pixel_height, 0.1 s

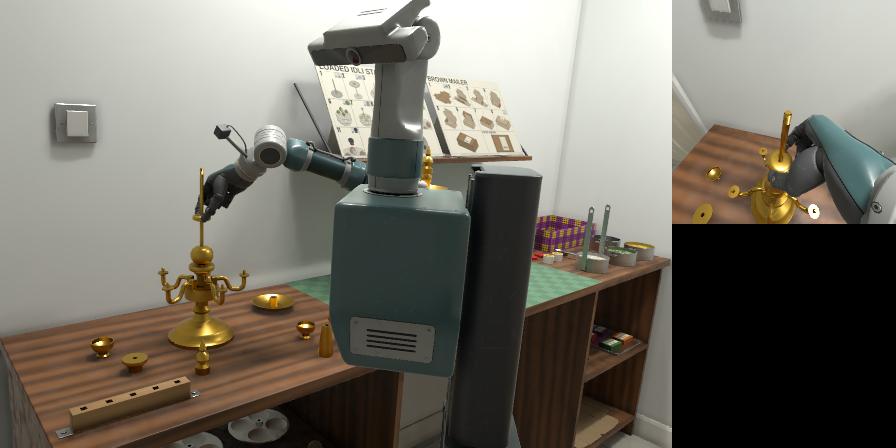R -287 243 1195, -43 86 -26, -54 -2 84, 22, tips 17 20 124, 15 68 126, 7 45 63, -10 43 56, -22 42 51. Base. Camera 534, 1 21 98, 100 -5 0

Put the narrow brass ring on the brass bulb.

R201233244500500500485t499520495i503480494m500500500r500500500l500500500 B500500500
